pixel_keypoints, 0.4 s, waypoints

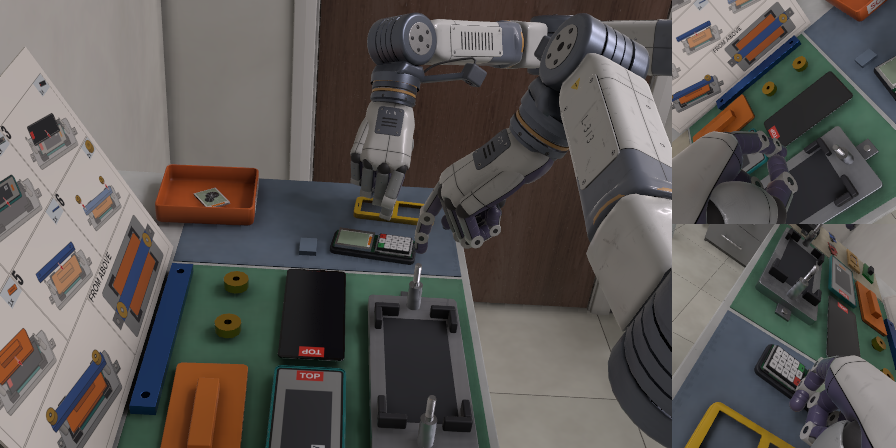R 72 -24 1173, -6 83 55, -17 53 -83, 32, tips 15 14 108, 15 80 109, 6 44 73, -10 41 64, -22 40 56. L 150 24 887, 14 82 55, 99 -11 -9, 0, tips 33 -78 95, 29 -110 121, 5 -40 64, -10 -38 59, -22 -38 54. Camera 1497, 5 -83 -55

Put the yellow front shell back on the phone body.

R567351511560453510556482511t500500500i500500500m500500501r500499502l500500502 L637382500i500500500m500500500r500500500l500500500
